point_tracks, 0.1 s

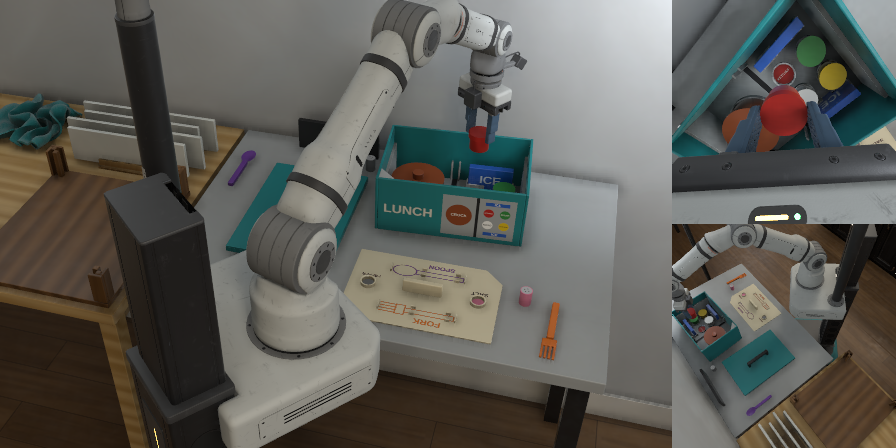R 312 -199 1848, 1 79 62, 60 49 -63, 48. Base. Camera 1177, -1 -79 -62
0: (484.7, 81.5, 1.774)
1: (468.3, 124.3, 1.870)
2: (490.7, 137.6, 1.827)
base: (0.000, 0.000, 0.000)

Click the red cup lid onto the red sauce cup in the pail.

0: (482.6, 94.9, 1.794)
1: (467.9, 137.5, 1.887)
2: (487.0, 149.1, 1.849)
